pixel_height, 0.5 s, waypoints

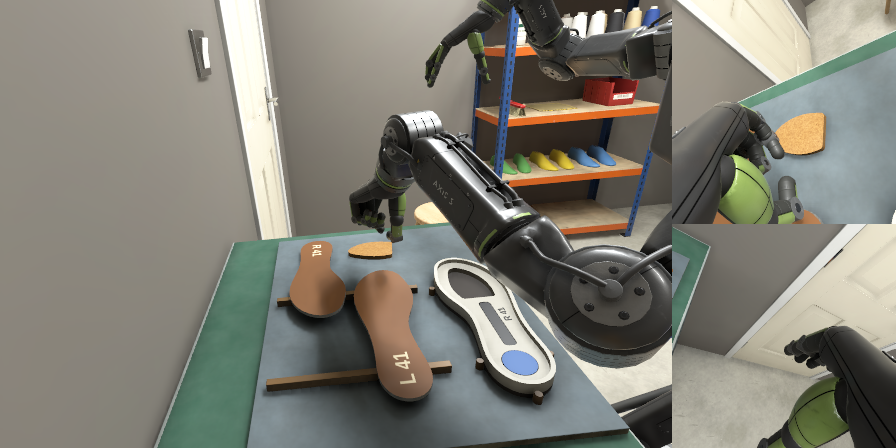R 265 101 923, 0 100 0, -96 0 28, 96, tips 15 -12 123, 21 106 124, 4 106 125, -13 107 122, -28 104 102. L 62 323 616, -1 100 -4, 41 -3 -91, 9, tips 17 -30 106, 18 -64 108, 7 -43 74, -10 -41 66, -22 -39 59. Base. Camera 394, -3 42 90, 100 8 0

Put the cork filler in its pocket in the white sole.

R457079293500500500500 L365236051503536497501t500500500i500500500m500500500r500500500l500500500 B500500500
